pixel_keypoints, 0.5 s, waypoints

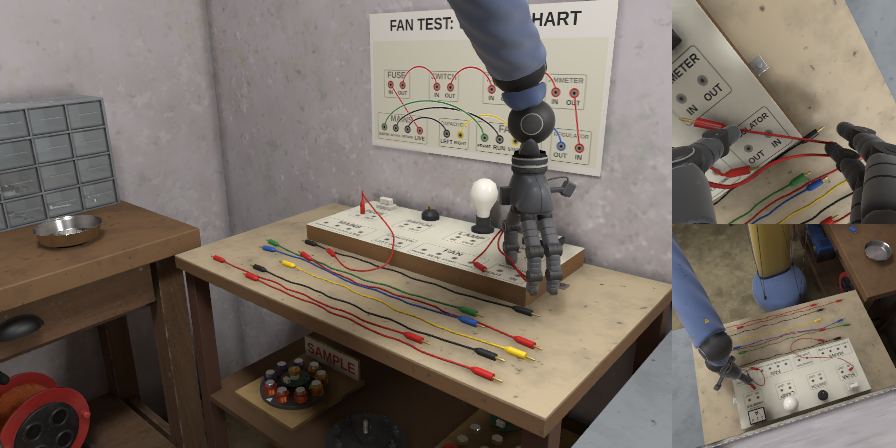R 344 79 1067, 5 96 27, 8 27 -96, 120, tips 0 -69 176, 15 79 178, -15 68 180. Base. Camera 496, -4 -95 -32

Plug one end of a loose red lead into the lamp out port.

R689474500670550510708594479t500468493i500503500m500558474 B500500500
